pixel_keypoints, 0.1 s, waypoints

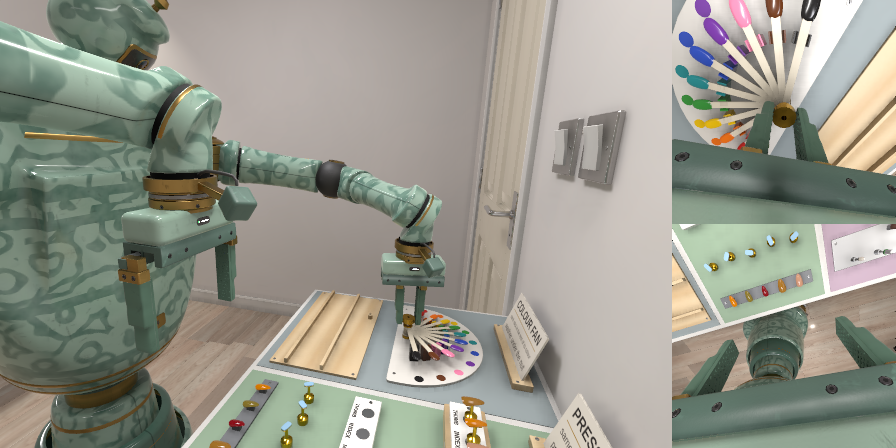R -161 98 385, -2 97 23, -34 21 -92, 110. L 140 179 662, -2 97 23, -100 -3 5, 24. Base. Camera 366, 2 -97 -23

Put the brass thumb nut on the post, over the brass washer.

R348471500 L575550503558633519584643485 B500500500
